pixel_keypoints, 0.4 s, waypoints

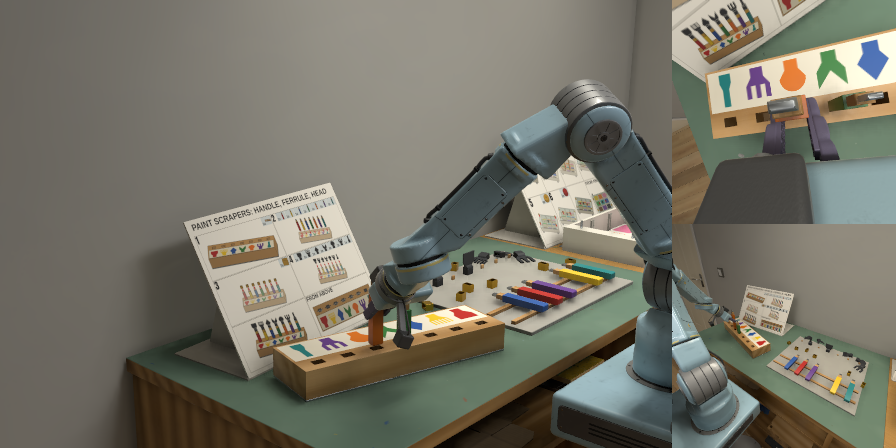R 63 152 1567, -36 52 77, 86 -14 49, 21. Base. Camera 1526, 0 -97 -26

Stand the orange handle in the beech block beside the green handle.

R564585502530635505540631498
